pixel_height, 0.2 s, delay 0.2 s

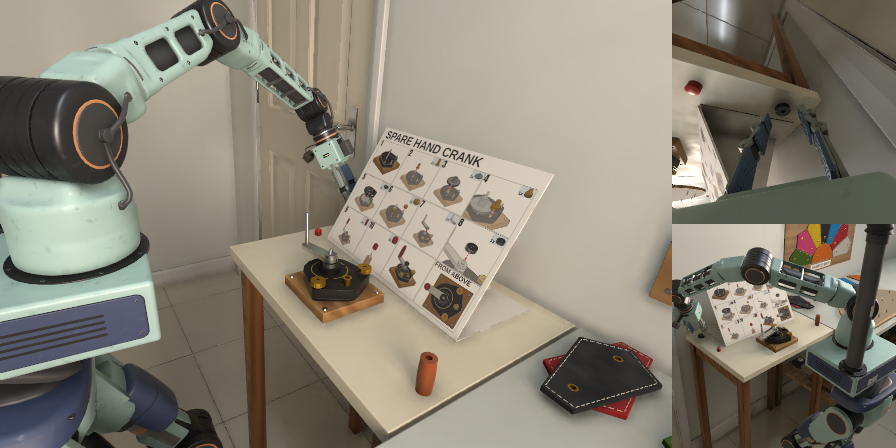R 74 362 994, 47 87 -16, 32 0 95, 47. Base. Camera 416, 2 39 92, 100 -5 0

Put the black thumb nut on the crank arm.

R358205051501499499500 B500500500
